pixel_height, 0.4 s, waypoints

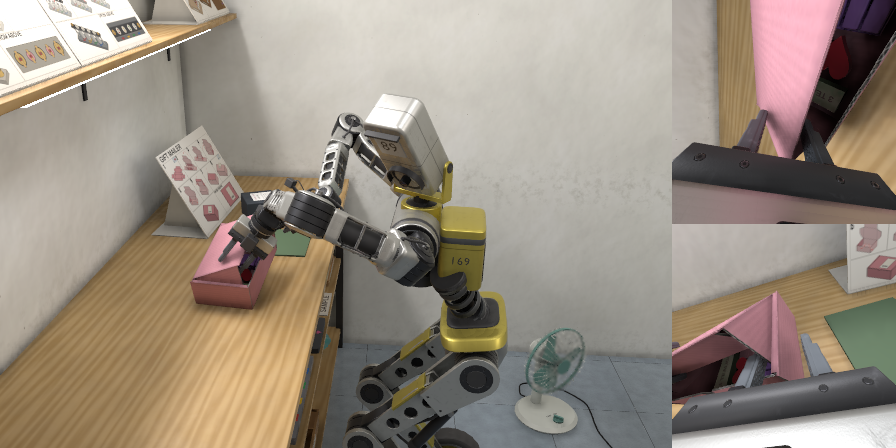R -204 725 1758, -88 46 13, 15 1 99, 46. L -263 740 1566, -61 79 8, 79 61 -9, 46. Base. Camera 863, 0 37 93, 100 0 0

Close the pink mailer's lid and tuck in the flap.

R264237105501503502500 L234261119499505500499 B500500500
